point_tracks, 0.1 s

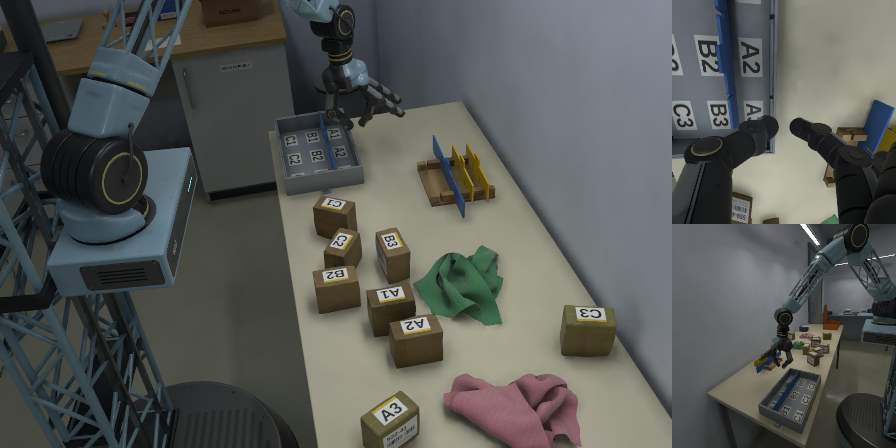R 50 -271 1783, 21 76 62, 97 -26 -1, 11, tips 0 -18 176, 30 123 159, 0 17 178, -30 116 164. Camera 1019, -9 -78 -61
0: (345.0, 78.9, 1.709)
1: (348.4, 121.1, 1.784)
2: (360.0, 118.0, 1.783)
3: (0.000, -0.018, 0.176)
4: (0.030, 0.123, 0.159)
5: (0.000, 0.017, 0.178)
6: (-0.030, 0.116, 0.164)

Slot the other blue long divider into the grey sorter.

0: (364.3, 81.2, 1.683)
1: (366.8, 123.9, 1.757)
2: (378.8, 120.7, 1.757)
3: (0.000, -0.019, 0.176)
4: (0.030, 0.124, 0.157)
5: (0.000, 0.016, 0.178)
6: (-0.030, 0.126, 0.156)
